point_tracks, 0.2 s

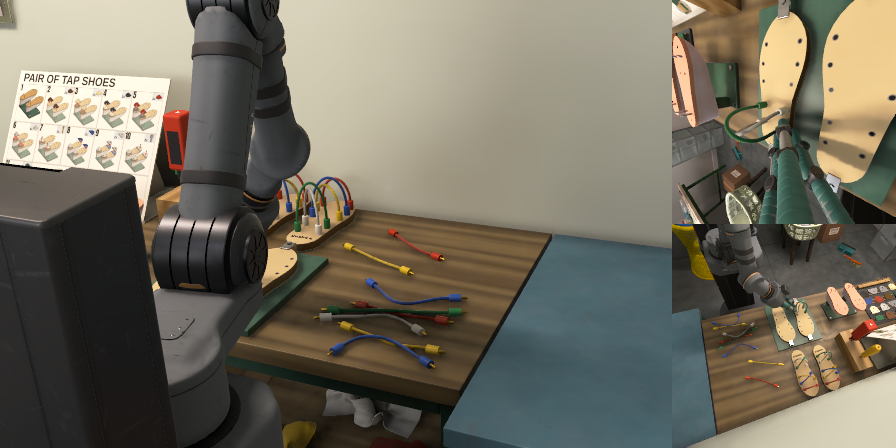R -222 80 1278, -50 61 62, 84 16 52, 13. Base. Camera 598, -6 -92 -39
0: (225.2, 227.3, 1.204)
1: (183.5, 272.5, 1.269)
2: (203.3, 275.2, 1.286)
base: (0.000, 0.000, 0.000)

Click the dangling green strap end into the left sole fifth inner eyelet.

0: (225.2, 226.7, 1.203)
1: (178.9, 271.2, 1.265)
2: (207.7, 275.3, 1.290)
